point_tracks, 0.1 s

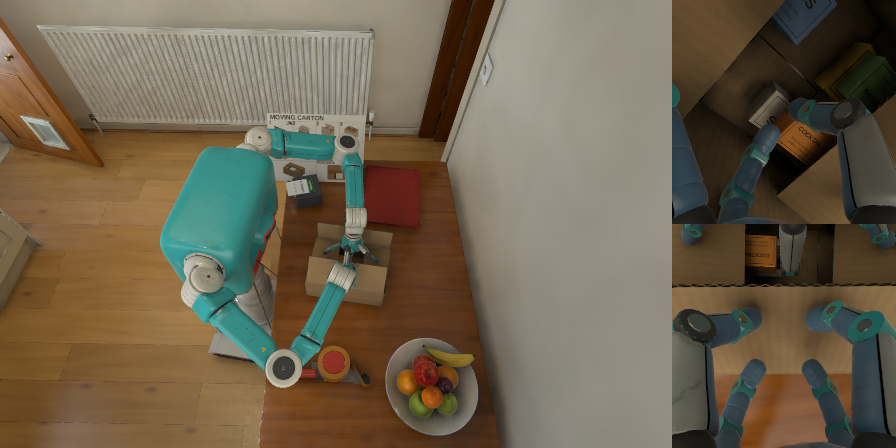R 32 172 1345, 8 7 99, 59 80 -10, 45, tips 0 -29 123, 29 0 123, 0 29 123, -29 0 123. L 53 132 1461, -6 72 69, -17 68 -72, 14, tips 0 14 123, 97 0 107, 0 -14 123, -97 0 108. Base. Camera 2129, 1 -56 -83
0: (342.3, 275.2, 1.226)
1: (338.8, 265.2, 1.348)
2: (350.0, 280.4, 1.342)
3: (0.000, -0.029, 0.123)
4: (0.029, 0.000, 0.123)
5: (0.000, 0.029, 0.123)
6: (-0.029, 0.000, 0.123)
10: (352.2, 235.9, 1.378)
11: (348.6, 261.5, 1.449)
12: (349.9, 254.7, 1.474)
13: (0.000, 0.014, 0.123)
14: (0.097, 0.000, 0.107)
15: (0.000, -0.014, 0.123)
16: (-0.097, 0.000, 0.108)
base: (0.000, 0.000, 0.000)

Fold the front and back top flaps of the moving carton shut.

0: (341.9, 277.6, 1.223)
1: (338.5, 267.0, 1.346)
2: (350.0, 282.5, 1.339)
3: (0.000, -0.031, 0.125)
10: (352.7, 234.4, 1.370)
11: (349.1, 260.5, 1.440)
12: (350.5, 253.2, 1.467)
13: (0.000, 0.016, 0.123)
14: (0.103, 0.000, 0.099)
15: (0.000, -0.016, 0.123)
16: (-0.094, 0.000, 0.109)
